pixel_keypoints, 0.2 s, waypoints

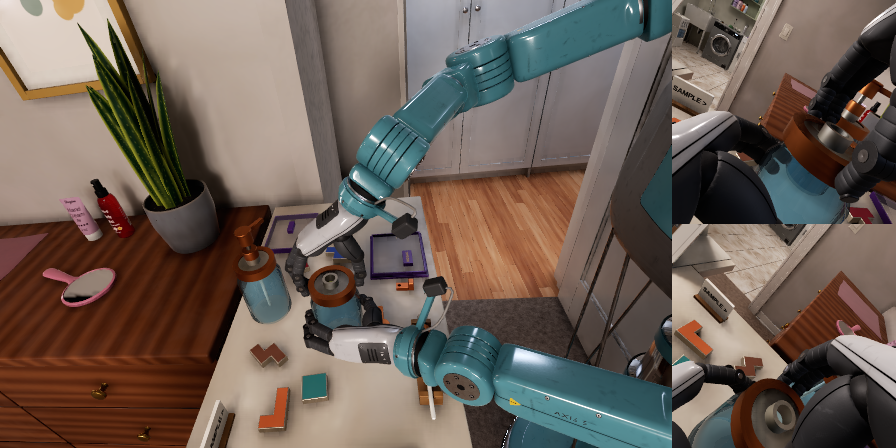R -6 89 545, 15 80 59, -99 12 9, 66, tips 14 7 125, 24 88 125, 6 88 125. L 3 140 579, -29 -24 93, 92 -32 20, 73, tips 15 -2 124, 24 -90 125, 6 -91 126. Camera 521, -14 -79 -59

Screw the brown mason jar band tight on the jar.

R481492501516595478475578522t502519499i499490500m500490499 L527689500523613498478640502t501478500i499511501m500508500
